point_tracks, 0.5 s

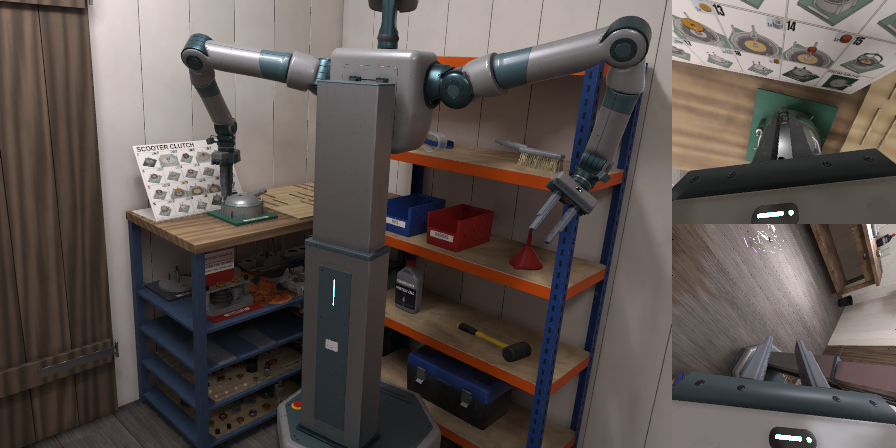R 553 24 1530, -64 75 -15, -76 -65 -2, 42. L -430 -123 2240, -4 96 27, 42 -23 88, 18. Base. Camera 1470, 4 -96 -28
0: (566.4, 198.5, 1.548)
1: (549.3, 239.3, 1.531)
2: (531.9, 224.3, 1.529)
10: (225.3, 161.5, 2.207)
11: (228.5, 190.8, 2.256)
12: (222.9, 192.5, 2.223)
base: (0.000, 0.000, 0.000)

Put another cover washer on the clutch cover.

0: (566.4, 198.5, 1.548)
1: (549.4, 239.4, 1.531)
2: (531.9, 224.3, 1.529)
10: (228.0, 153.8, 2.202)
11: (231.9, 183.1, 2.256)
12: (224.7, 185.2, 2.215)
